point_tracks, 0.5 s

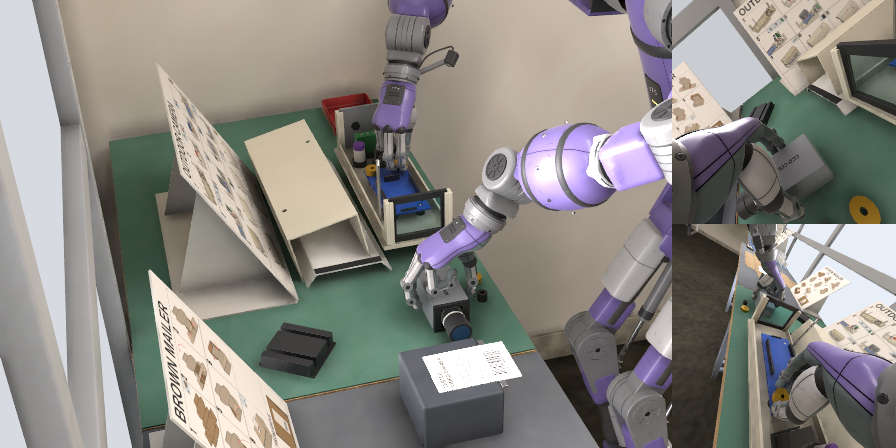R 116 -114 1903, 6 84 53, -35 52 -78, 17, tips 16 31 125, 23 63 125, 6 64 126, -10 41 58. L 163 107 1628, 7 85 52, 98 -17 15, 71, tips 15 -4 125, 24 -89 126, 6 -90 125, -10 -40 66. Base. Camera 959, -6 -85 -53
0: (398.2, 98.2, 1.839)
1: (403.1, 154.1, 1.918)
2: (396.8, 163.9, 1.889)
3: (0.016, 0.031, 0.125)
4: (0.023, 0.063, 0.125)
5: (0.006, 0.064, 0.126)
6: (-0.010, 0.041, 0.058)
10: (440.6, 225.9, 1.566)
11: (470.2, 287.6, 1.635)
12: (413.2, 298.0, 1.622)
13: (0.015, -0.004, 0.125)
14: (0.024, -0.089, 0.126)
15: (0.006, -0.090, 0.125)
16: (-0.010, -0.040, 0.066)
base: (0.000, 0.000, 0.000)

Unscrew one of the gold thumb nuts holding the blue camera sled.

0: (397.7, 98.3, 1.839)
1: (396.9, 156.4, 1.912)
2: (402.5, 161.7, 1.894)
3: (0.015, 0.045, 0.120)
4: (0.023, 0.058, 0.124)
5: (0.006, 0.056, 0.123)
6: (-0.010, 0.043, 0.056)
10: (440.6, 225.9, 1.566)
11: (470.2, 287.6, 1.635)
12: (413.2, 297.9, 1.622)
15: (0.006, -0.091, 0.125)
